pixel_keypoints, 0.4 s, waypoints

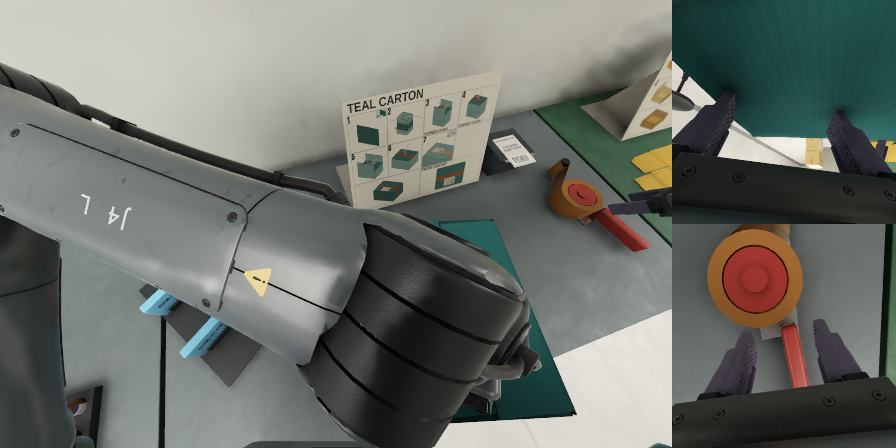R 751 -53 584, -8 6 100, 90 -43 10, 58. L 192 168 303, 52 51 68, 29 -86 42, 94. Base. Head 0 64. Camera 600, 0 -44 -90

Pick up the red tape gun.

R864458502779478504804459500 L627661518641622513637758516 B500500500
